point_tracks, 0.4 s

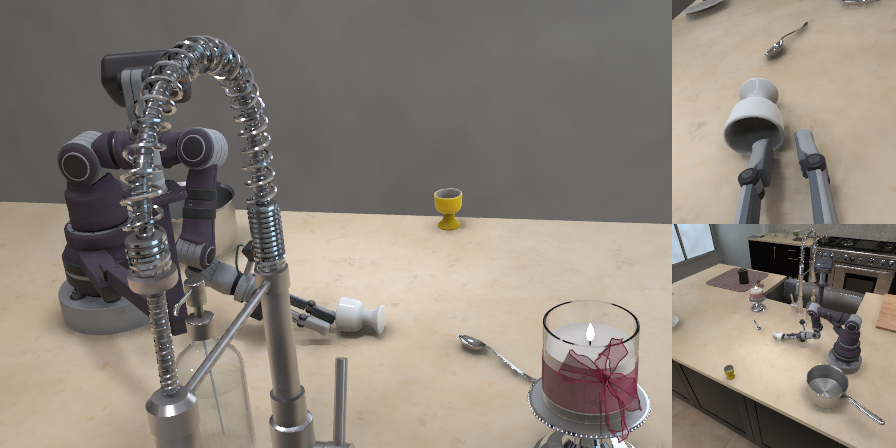R -22 138 1296, 92 38 -12, -28 41 -87, 20. Camera 671, -9 -91 -40
0: (244.3, 286.5, 1.310)
1: (324.0, 312.0, 1.313)
2: (315.8, 325.9, 1.279)

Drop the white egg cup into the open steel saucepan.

0: (253.8, 284.8, 1.304)
1: (333.7, 310.8, 1.306)
2: (325.5, 324.6, 1.272)
